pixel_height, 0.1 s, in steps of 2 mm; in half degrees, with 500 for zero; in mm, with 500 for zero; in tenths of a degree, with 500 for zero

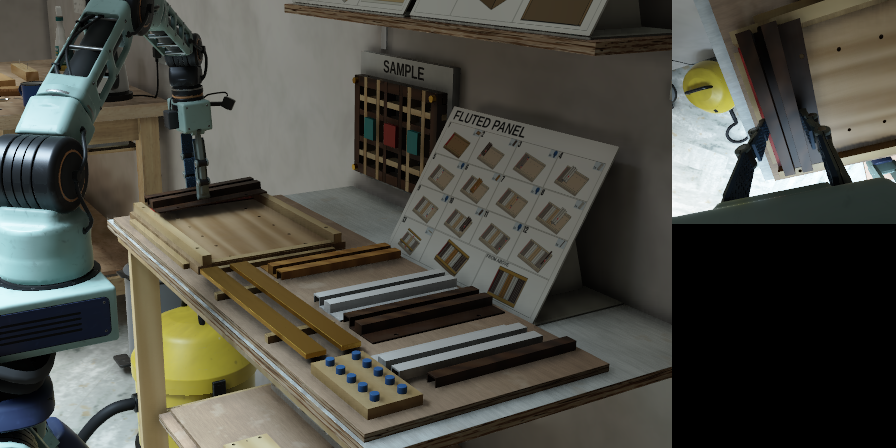R -290 482 1871, 5 100 2, 49 -1 -87, 53. Base. Camera 1418, 0 29 96, 100 0 0

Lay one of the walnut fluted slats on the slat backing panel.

R196186466500500499487
